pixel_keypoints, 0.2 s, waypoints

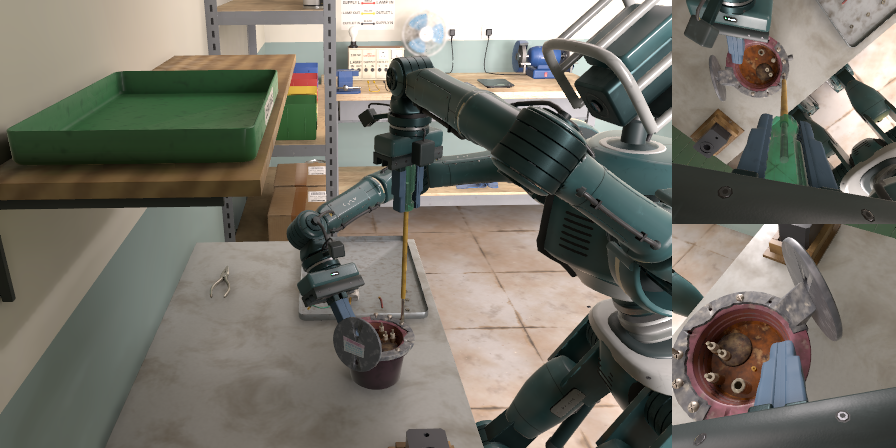R 29 193 1083, 40 87 -28, -77 16 -61, 0. L 119 -37 1029, 1 92 40, 81 -24 53, 23. Base. Camera 703, -1 -92 -39

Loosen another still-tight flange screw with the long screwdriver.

R489575502520662503511667503 L571368503573469497564473508
